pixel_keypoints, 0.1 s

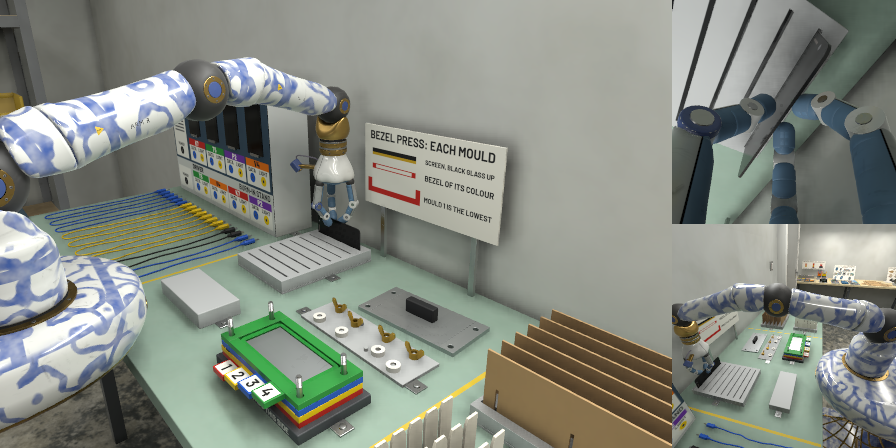R -4 -13 1154, 2 94 35, 78 -23 58, 15, tips 0 -16 147, 14 8 146, -13 8 146. Base. Camera 473, -2 -94 -35

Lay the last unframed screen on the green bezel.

R496413500492492502502487498t500506499i496498500m504498500 B500500500
